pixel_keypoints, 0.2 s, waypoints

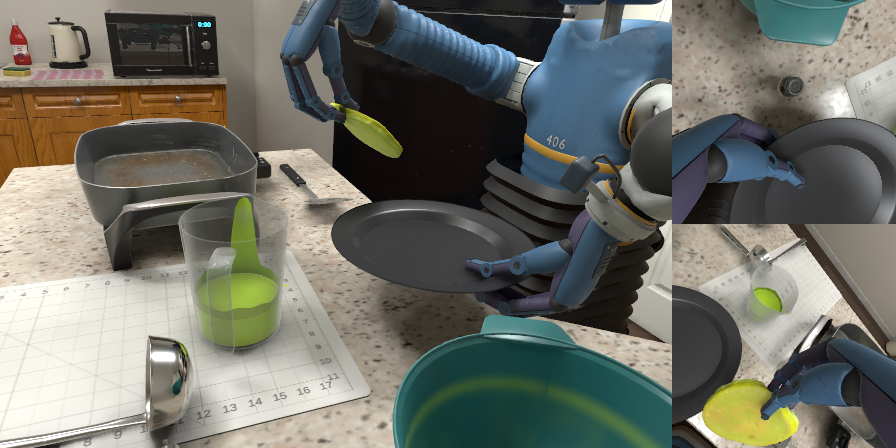R 10 -163 665, 39 73 56, -82 56 -16, 9, tips 15 27 144, 23 52 143, 6 51 142, -11 51 137. L 170 54 560, -66 7 75, -15 -99 -4, 3, tips 14 -36 145, 23 -55 143, 6 -54 143, -11 -54 138. Camera 371, 4 -90 -42

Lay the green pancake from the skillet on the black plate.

R505208445544330451533341453t500506500i499497499m500497499r500501500 L747566498640552498642576498t500485497i498515494m500506497r500506497
